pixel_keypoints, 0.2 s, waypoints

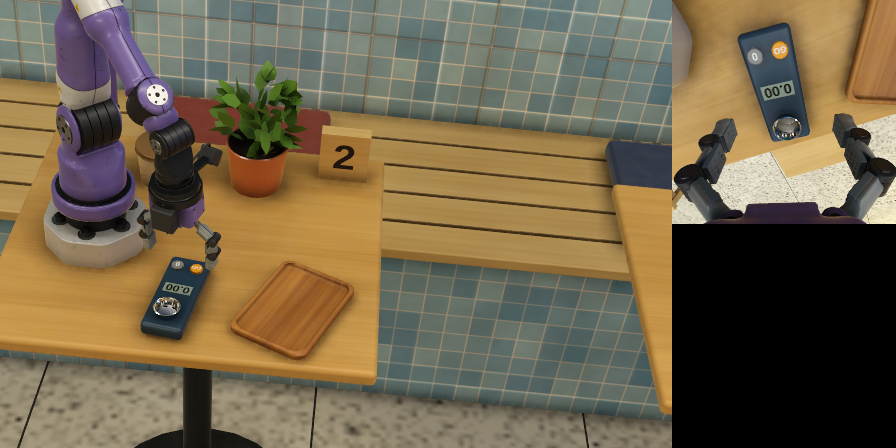R -212 43 1530, -5 72 70, 93 29 -24, 82. Camera 1108, 8 -77 -63

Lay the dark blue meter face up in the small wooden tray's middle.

R333484508302566504372590512
